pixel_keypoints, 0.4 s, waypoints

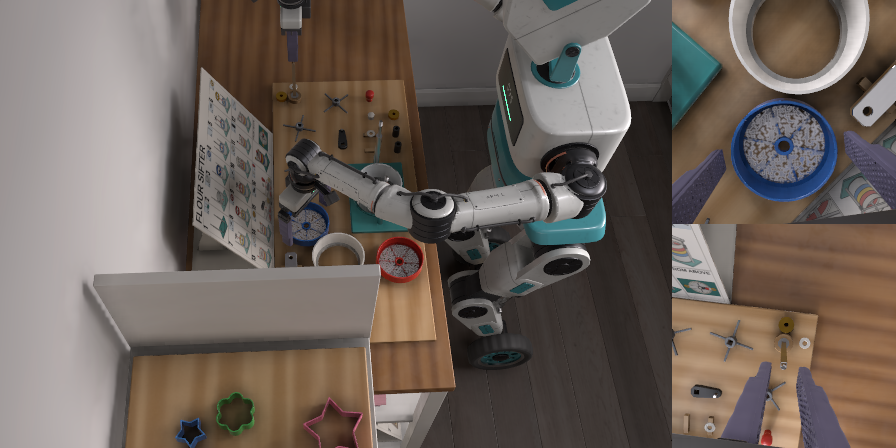R -106 -428 1837, -2 50 86, -2 -87 50, 28. L -71 -9 1765, -2 50 86, -60 68 -41, 128. Base. Camera 1569, 2 -50 -86

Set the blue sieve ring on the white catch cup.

R455187500 L469456505455519509483474500 B500500500
